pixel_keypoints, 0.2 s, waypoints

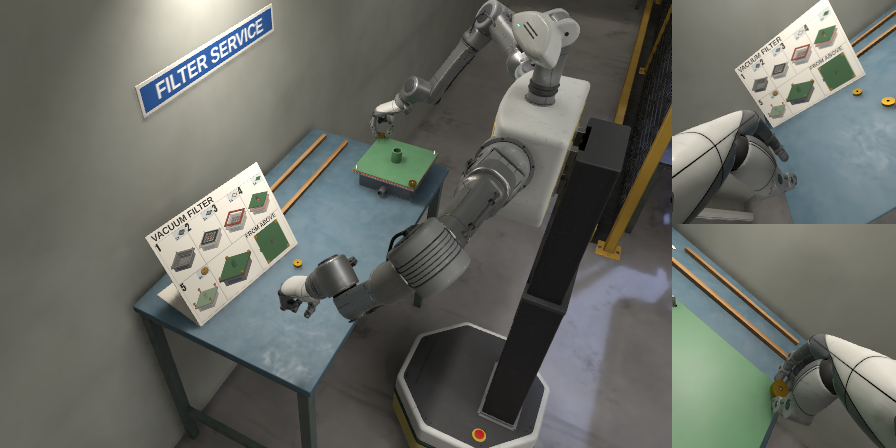R 176 -345 2070, -1 74 67, -93 -25 26, 18, tips 16 32 134, 26 67 135, 7 65 134, -11 46 60. L -88 216 1352, 0 74 68, 88 32 -35, 9, tips 16 -33 134, 16 -69 135, 7 -47 80, -11 -44 71. Base. Camera 1250, 0 -74 -68

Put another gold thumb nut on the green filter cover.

R547323499546367499543363500t503528490i497484494m499491496r500499501 L461580500467630501460625499t500500500i500499500m500500500r500499500 B500500500
